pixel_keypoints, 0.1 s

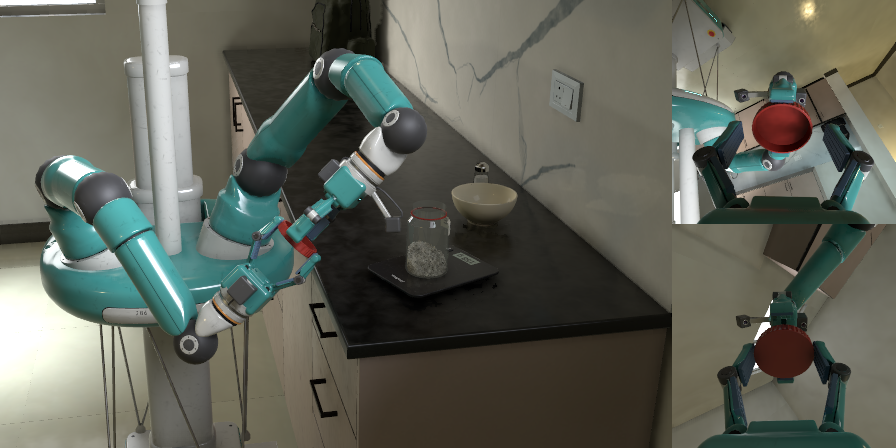R -63 26 1432, 70 -70 -13, -69 -71 12, 70. L -58 21 1428, -70 70 13, -18 1 -98, 96. Camera 770, 0 -93 -37

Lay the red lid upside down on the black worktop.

R407602500477551500442496500 L516437501457519511468518490
